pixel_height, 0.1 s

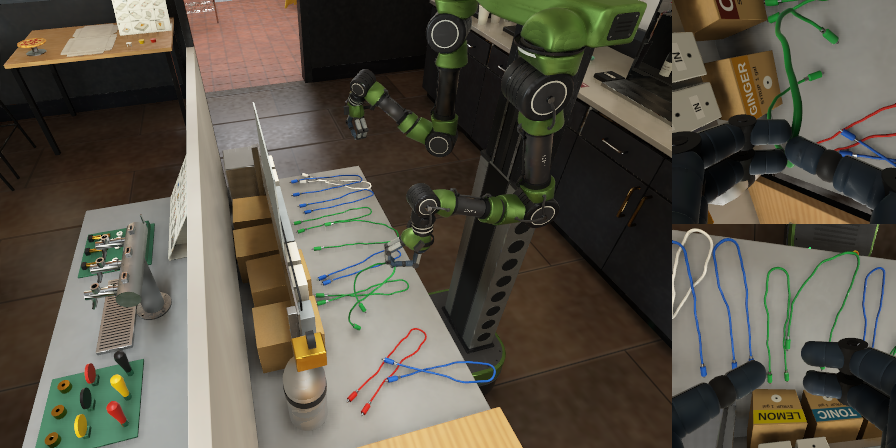R 63 877 1506, 5 98 -18, 43 -18 -88, 23, tips 0 -21 129, 12 20 130, -12 20 131. L 148 949 885, -58 81 -11, 81 57 -8, 0, tips 0 10 128, 12 -4 130, -12 -5 130. Base. Camera 1229, -1 66 75, 100 2 0

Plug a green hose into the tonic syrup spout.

R355137351500500500501t500500500i500500500m500500500 L405274235503498484500t500494496i500505497m500505497 B500500500
